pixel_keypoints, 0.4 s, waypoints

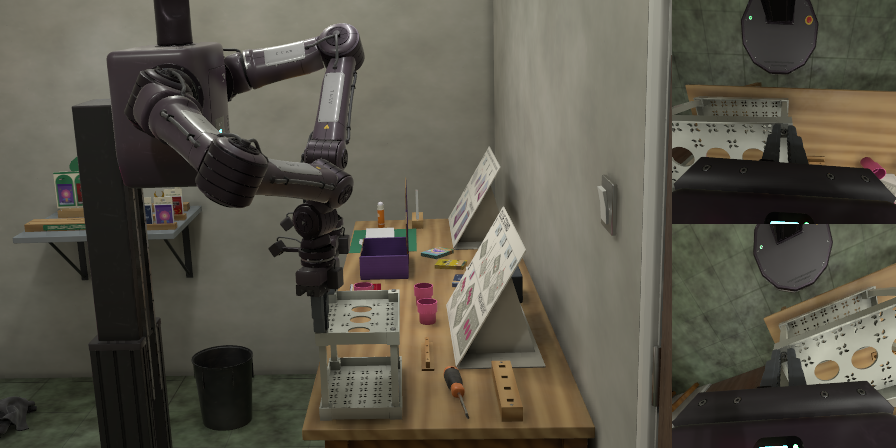R -28 192 1744, 5 97 23, 37 -23 90, 9. L -12 136 1972, 5 97 23, 14 -24 96, 9. Base. Camera 787, -5 -97 -23

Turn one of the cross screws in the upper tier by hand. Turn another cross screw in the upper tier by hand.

R481559500479654498490643503 L491512499497588502491597497 B500500500
